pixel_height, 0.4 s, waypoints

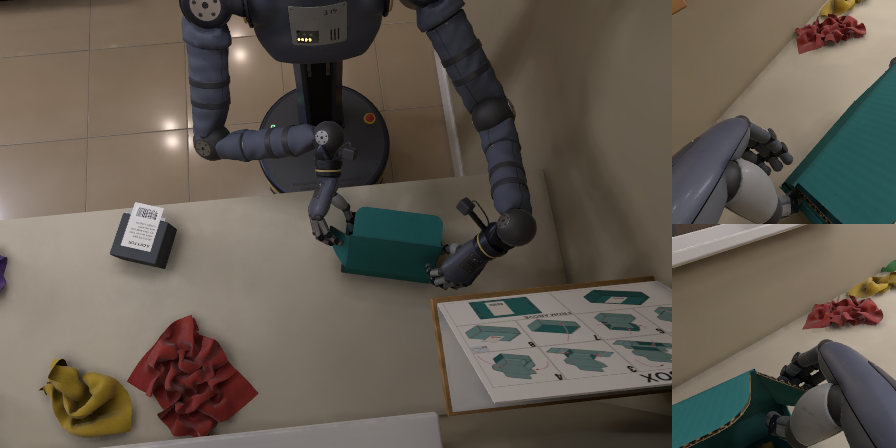R 22 1121 259, 54 58 -62, -71 -9 -70, 29, tips 15 26 124, 21 69 126, 4 72 125, -12 73 121, -28 70 109. L 230 1111 194, -25 94 25, 55 -7 83, 29, tips 13 -23 124, 21 -68 125, 4 -68 125, -12 -69 121, -27 -71 109. Base. Camera 1279, 0 97 24, 100 0 0

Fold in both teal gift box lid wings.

R352231157500500500496t500500500i500498500m500495501r499495500l500500500 L434259167500500500495t505496500i501500500m500500500r500500500l500500500 B500500500
